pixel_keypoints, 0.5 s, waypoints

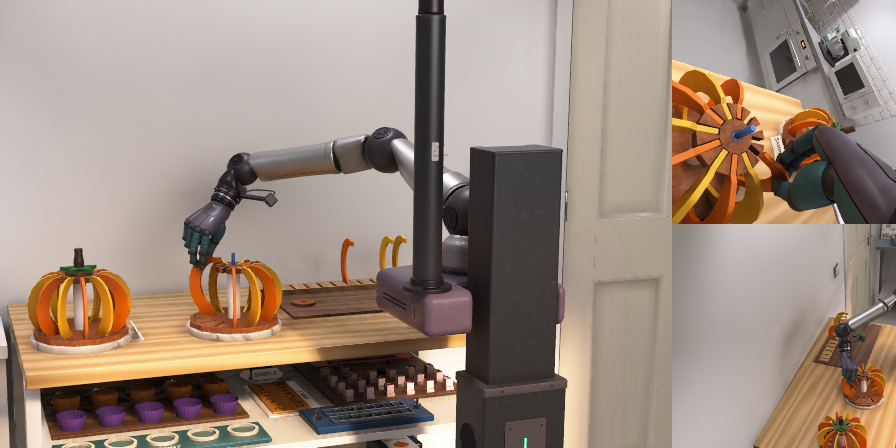R -300 86 2462, -25 94 24, -43 11 -90, 3, tips 15 38 125, 24 55 125, 7 56 126, -10 41 61, -22 40 55. Base. Camera 637, 0 -99 -17

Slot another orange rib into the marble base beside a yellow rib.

R385485497372556497367558500t501504499i500499500m499497499r500500500l500500500 B500500500
